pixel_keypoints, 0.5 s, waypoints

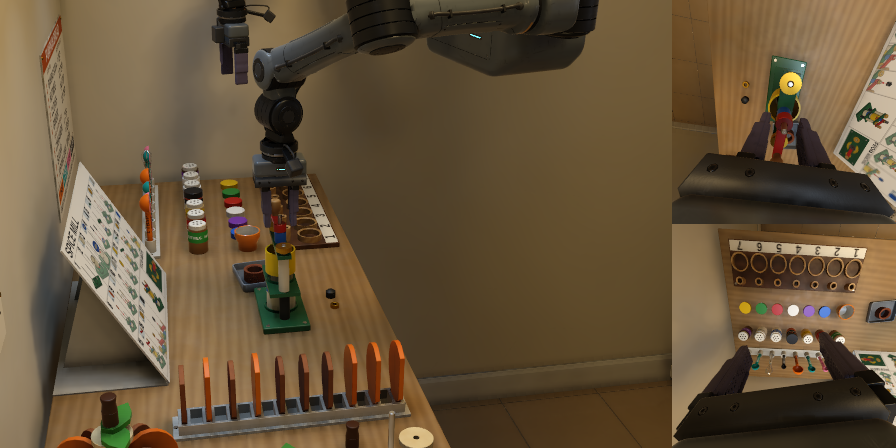R -240 -353 2123, -1 92 40, 41 37 -83, 94. L -106 -10 1700, -1 92 40, -98 6 -17, 38. Base. Camera 868, 1 -92 -40

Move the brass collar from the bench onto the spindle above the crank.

R396199500 L460358490446451491473448490
